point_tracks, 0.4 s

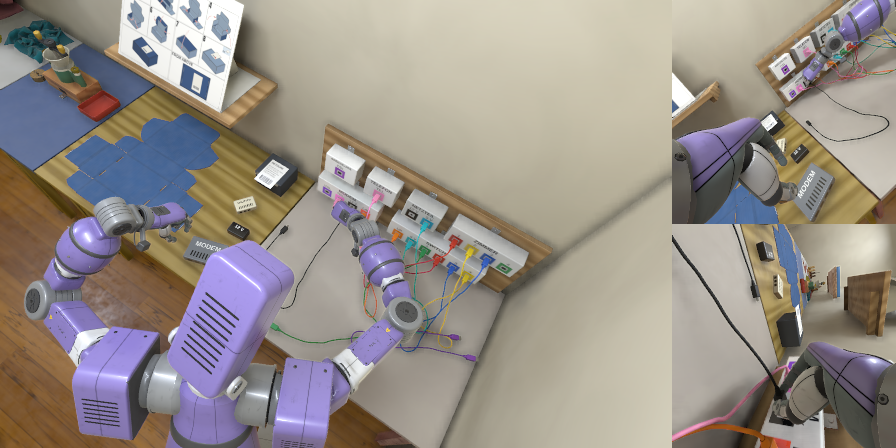R 40 -41 1376, 24 -16 96, -87 -48 14, 4, tips 15 34 124, 16 60 125, 7 45 63, -10 43 56. L -434 27 1082, -9 50 86, -66 61 -43, 15, tips 15 -25 124, 15 -68 125, 6 -43 75, -10 -40 67. Base. Camera 1251, 10 -50 -86
0: (338.3, 216.3, 1.261)
1: (349.2, 213.0, 1.374)
2: (343.3, 209.8, 1.377)
3: (0.015, 0.034, 0.124)
4: (0.016, 0.060, 0.125)
5: (0.007, 0.045, 0.063)
6: (-0.010, 0.043, 0.056)
10: (167.0, 209.8, 0.979)
11: (173.6, 236.7, 1.075)
12: (184.2, 228.8, 1.090)
13: (0.015, -0.025, 0.124)
14: (0.015, -0.068, 0.125)
15: (0.006, -0.043, 0.075)
16: (-0.010, -0.040, 0.067)
base: (0.000, 0.000, 0.000)

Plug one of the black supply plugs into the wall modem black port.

0: (339.3, 215.2, 1.263)
1: (349.6, 211.8, 1.377)
2: (344.7, 209.1, 1.379)
3: (0.016, 0.045, 0.121)
4: (0.018, 0.048, 0.121)
10: (167.0, 209.8, 0.979)
11: (173.5, 236.7, 1.075)
12: (184.3, 228.7, 1.090)
13: (0.015, -0.025, 0.125)
14: (0.016, -0.068, 0.126)
15: (0.006, -0.043, 0.074)
